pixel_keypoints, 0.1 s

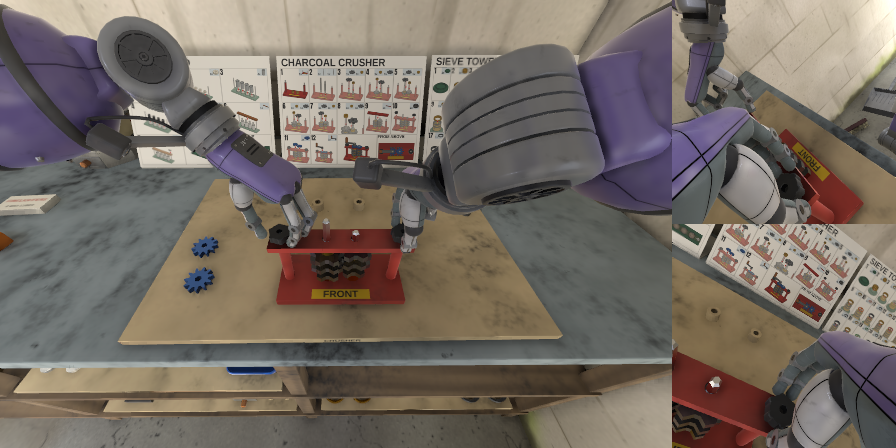R 100 12 355, -2 71 71, 15 -70 70, 35, tips 11 22 124, 25 69 125, 7 74 126, -10 42 58. L -85 11 351, 2 70 71, -97 -17 19, 34, tips 21 -23 124, 25 -71 126, 6 -72 126, -11 -42 58. Base. Head 0 45. Camera 406, 0 -71 -71

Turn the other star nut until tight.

R591402500578534492558488507t503496500i499508500m499500500r500499505 L423400500423504502463515497t495505500i499496500m500496500r501501505 B500500500
